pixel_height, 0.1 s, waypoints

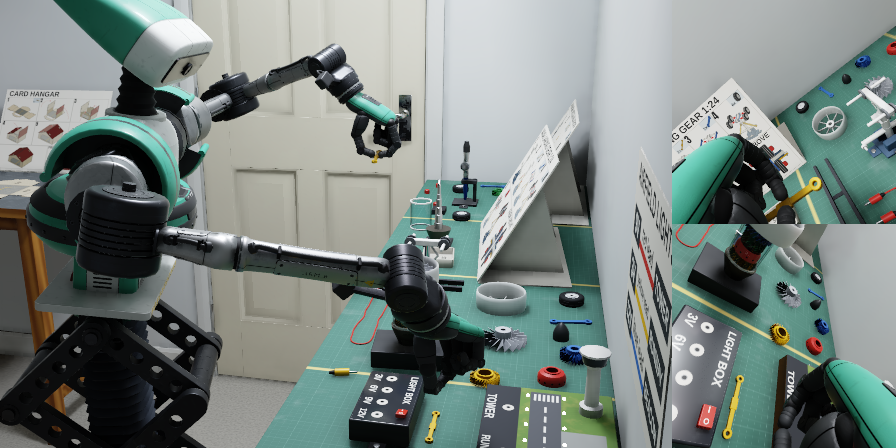R 134 532 971, 8 100 -5, 55 0 84, 0, tips 18 36 107, 19 51 108, 6 43 74, -10 40 67, -21 39 60. L 78 350 1595, 1 100 -1, -97 1 24, 0, tips 18 -35 106, 19 -55 107, 7 -45 63, -10 -43 56, -22 -42 51. Base. Camera 617, -1 29 96, 100 2 0

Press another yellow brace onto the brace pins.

R446401073499495499500t500506500i501499499m500500501r500500499l500500500 L377159266t500496498i501505497m500500500r500501501l500500500 B500500501
